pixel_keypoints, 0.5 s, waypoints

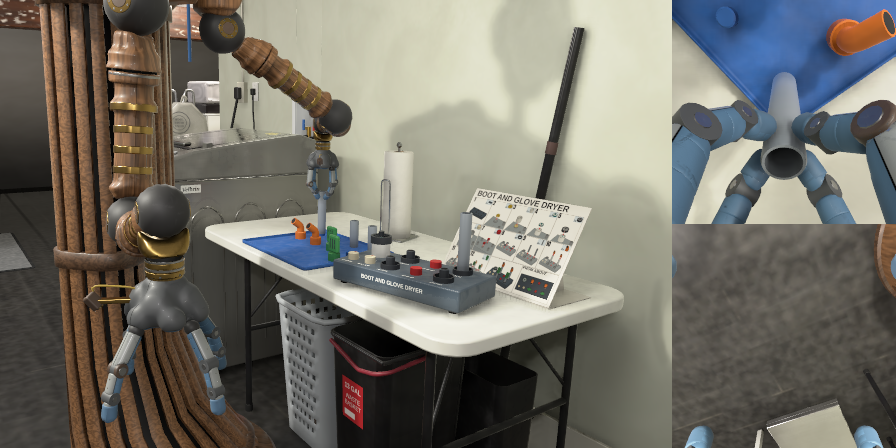R -267 257 975, -2 98 20, 58 -16 80, 195, tips 0 -110 179, 109 0 179, 0 109 179, -109 0 179. L -55 -116 2411, -2 98 20, -76 12 -64, 25, tips 0 22 177, 22 1 178, 0 -23 178, -23 0 177. Base. Camera 547, 2 -98 -20

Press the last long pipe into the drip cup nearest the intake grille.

R331630500t500500500 L491386479487433481493431477t500476485i464499475m499536475r535500477 B500500500
